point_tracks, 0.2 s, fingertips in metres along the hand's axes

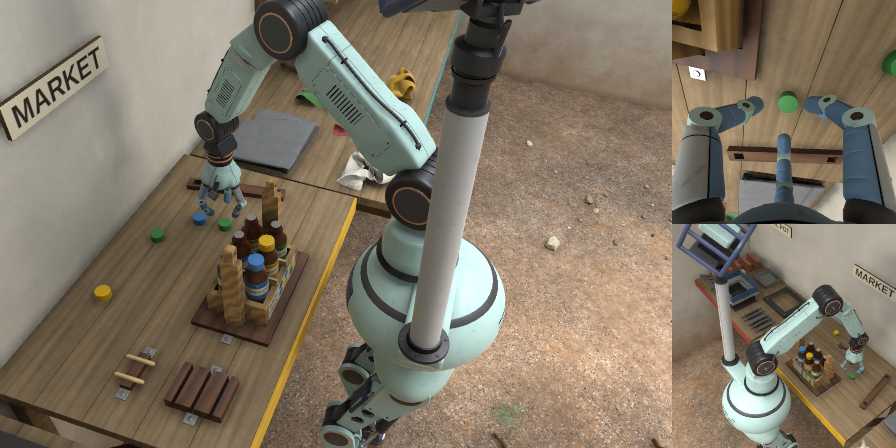R -282 -42 1393, -7 72 69, -83 -42 36, 52, tips 0 -34 146, 29 17 147, -30 18 147. Base. Camera 1041, 8 -72 -69
0: (220.1, 168.7, 1.311)
1: (234.4, 212.3, 1.380)
2: (212.6, 200.5, 1.406)
3 thumb: (0.000, -0.034, 0.146)
4 index: (0.029, 0.017, 0.147)
5 middle: (-0.030, 0.018, 0.147)
base: (0.000, 0.000, 0.000)

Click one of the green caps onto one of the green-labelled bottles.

0: (220.0, 175.6, 1.342)
1: (233.8, 218.1, 1.411)
2: (212.9, 206.1, 1.438)
3 thumb: (0.000, -0.034, 0.147)
